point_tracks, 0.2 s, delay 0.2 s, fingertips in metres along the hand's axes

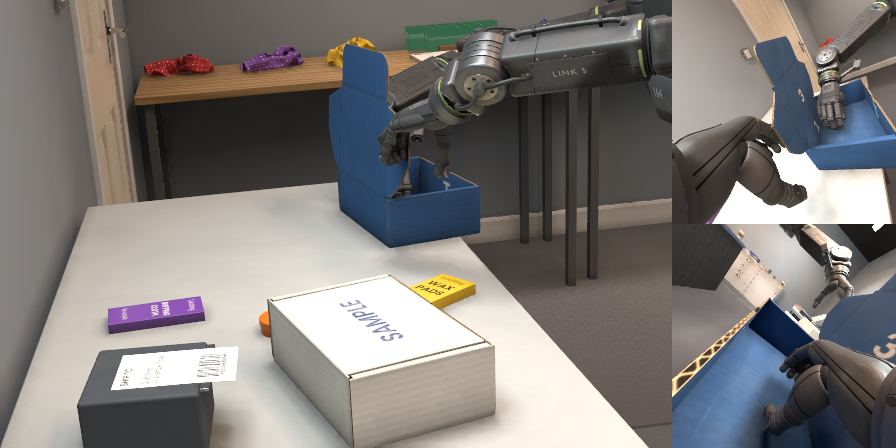R 104 -26 1600, 11 99 -4, 12 -5 -99, 47, tips 14 10 100, 17 70 105, 3 70 105, -10 70 102, -23 72 91. L 115 -86 1368, -1 83 55, 77 36 -53, 53, tips 12 -6 104, 17 -72 105, 3 -72 105, -11 -72 102, -23 -74 92. Base. Camera 1270, -7 -95 -29
0: (390.9, 134.3, 1.605)
1: (395.2, 208.7, 1.633)
2: (402.8, 205.8, 1.567)
3 thumb: (0.014, 0.010, 0.100)
4 index: (0.017, 0.070, 0.105)
5 middle: (0.003, 0.070, 0.105)
6 ring: (-0.010, 0.070, 0.102)
7 little: (-0.023, 0.072, 0.091)
10: (423.4, 82.6, 1.302)
11: (439.4, 170.0, 1.349)
12: (396.9, 152.7, 1.387)
13 thumb: (0.012, -0.006, 0.104)
14 index: (0.017, -0.072, 0.105)
15 middle: (0.003, -0.072, 0.105)
16 ring: (-0.011, -0.072, 0.102)
17 little: (-0.023, -0.074, 0.092)
base: (0.000, 0.000, 0.000)

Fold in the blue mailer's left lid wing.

0: (391.1, 138.9, 1.609)
1: (395.0, 213.4, 1.642)
2: (403.9, 209.9, 1.564)
3 thumb: (0.015, -0.002, 0.101)
4 index: (0.017, 0.069, 0.105)
10: (442.2, 77.6, 1.348)
11: (456.1, 162.6, 1.395)
12: (413.0, 146.7, 1.431)
13 thumb: (0.012, -0.007, 0.104)
15 middle: (0.004, -0.072, 0.105)
